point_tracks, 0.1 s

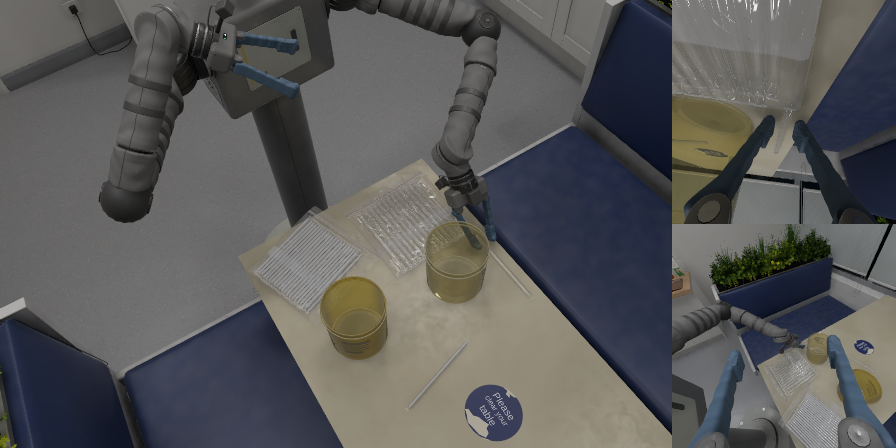R -87 -307 1166, 92 20 33, 5 78 -62, 124. L 378 40 1522, 39 85 35, 86 -47 19, 28. Camera 2092, -13 -56 -82
0: (231.0, 48.9, 1.126)
1: (290.6, 44.8, 1.210)
2: (291.2, 90.3, 1.121)
10: (467.7, 197.8, 1.480)
11: (489.8, 234.1, 1.526)
12: (474.5, 242.9, 1.517)

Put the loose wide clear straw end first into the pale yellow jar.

10: (468.0, 199.7, 1.485)
11: (489.9, 235.8, 1.532)
12: (474.6, 244.6, 1.522)
